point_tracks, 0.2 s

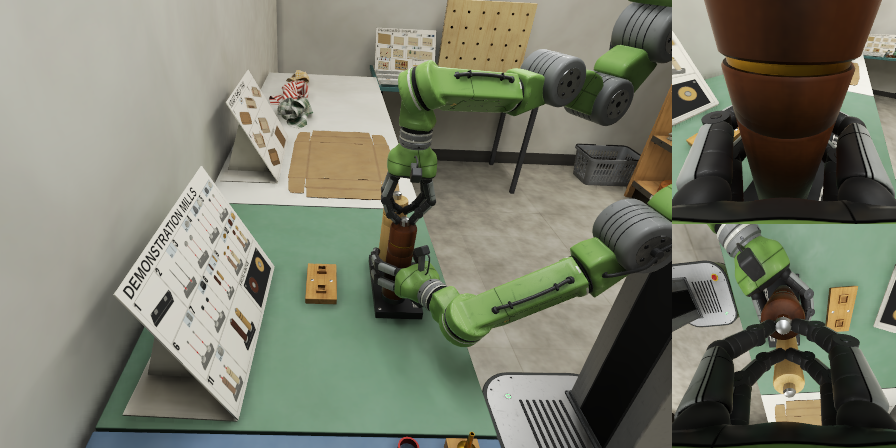R 138 -21 914, -5 85 52, -100 -7 1, 14, tips 18 -15 146, 18 15 146, -18 8 143, -18 -5 143. L 109 73 998, -48 -39 79, 88 -22 43, 24, tips 18 20 147, 18 -20 146, -18 -20 146, -18 20 146. Base. Camera 1480, 5 -85 -52
0: (411.4, 157.7, 0.852)
1: (411.4, 213.2, 0.914)
2: (394.7, 212.1, 0.915)
3: (0.018, -0.015, 0.146)
4: (0.018, 0.015, 0.146)
5: (-0.018, 0.008, 0.143)
6: (-0.018, -0.005, 0.143)
10: (418.4, 283.0, 0.904)
11: (392.5, 253.7, 1.008)
12: (376.1, 258.7, 0.989)
13: (0.018, 0.020, 0.147)
14: (0.018, -0.020, 0.146)
15: (-0.018, -0.020, 0.146)
16: (-0.018, 0.020, 0.146)
base: (0.000, 0.000, 0.000)

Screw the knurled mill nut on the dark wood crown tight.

0: (416.7, 158.7, 0.849)
1: (412.6, 215.3, 0.907)
2: (403.4, 212.1, 0.916)
3: (0.018, -0.006, 0.143)
4: (0.018, 0.001, 0.141)
5: (-0.018, 0.004, 0.142)
6: (-0.018, -0.001, 0.141)
10: (418.5, 282.9, 0.904)
11: (392.5, 253.8, 1.008)
12: (376.1, 258.7, 0.989)
13: (0.018, 0.020, 0.146)
